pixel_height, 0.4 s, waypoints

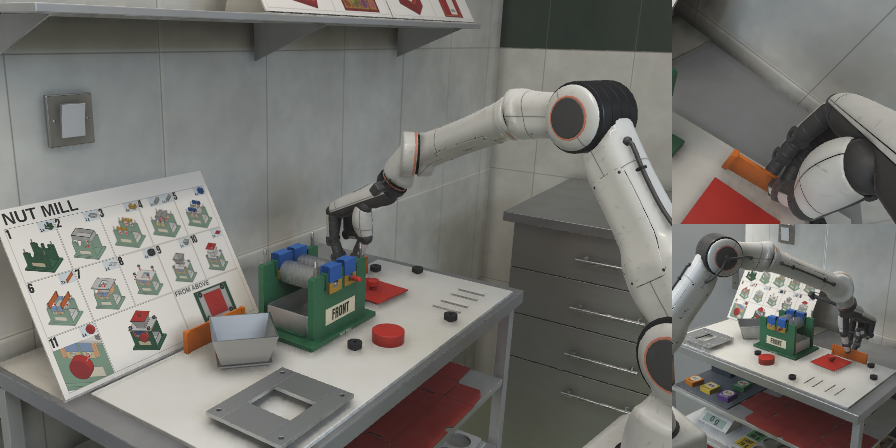R 34 476 1397, -4 100 3, -80 -5 60, 0, tips 22 56 176, 34 75 178, 9 76 178, -14 57 90, -30 55 81. Base. Camera 530, 0 27 96, 100 -2 0

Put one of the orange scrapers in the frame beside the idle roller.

R347228129501520499501t502516494i498491496m499491496r500501494l500502495 B500500500
